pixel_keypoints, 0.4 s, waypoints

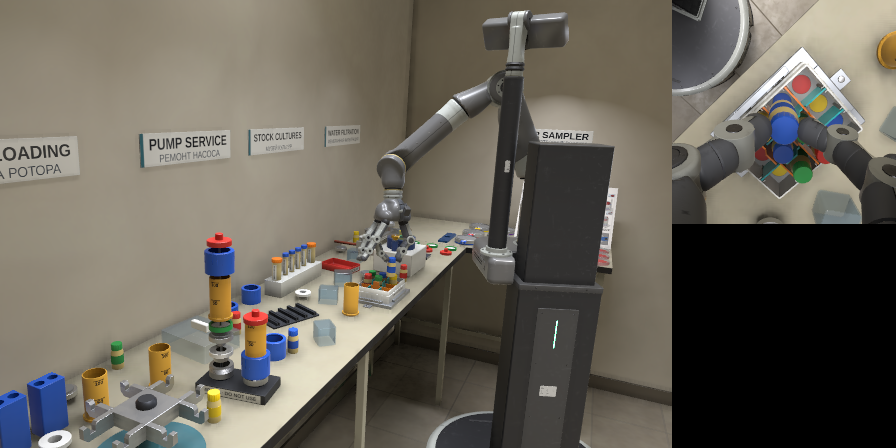R 175 97 1626, -1 100 1, -95 -1 -32, 18, tips 0 -22 175, 30 106 171, 0 20 178, -30 95 176. Base. Camera 595, 3 -98 -22

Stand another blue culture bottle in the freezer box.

R553506505556563504550563507t500509498i500502499m500487495r500500500 B500500500
